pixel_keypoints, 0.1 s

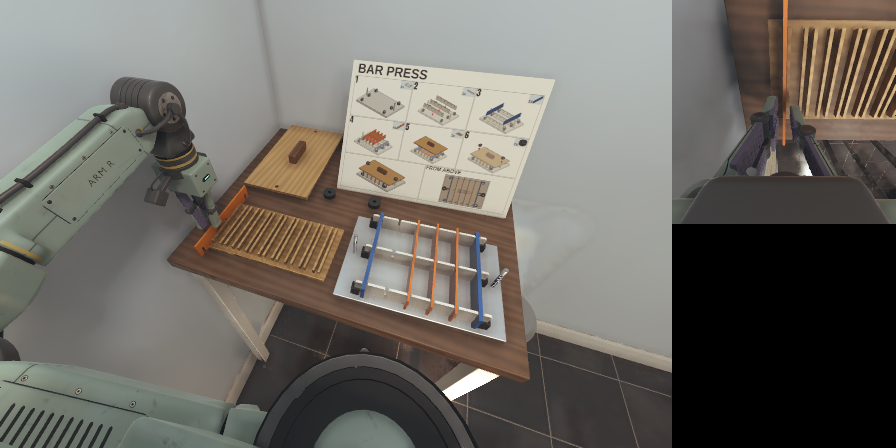R -269 -13 587, 0 65 76, 95 23 -20, 15. Base. Head 14 50. Camera 1344, 0 -65 -76

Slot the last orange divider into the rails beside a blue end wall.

R354435528369496524383502524 B500500500
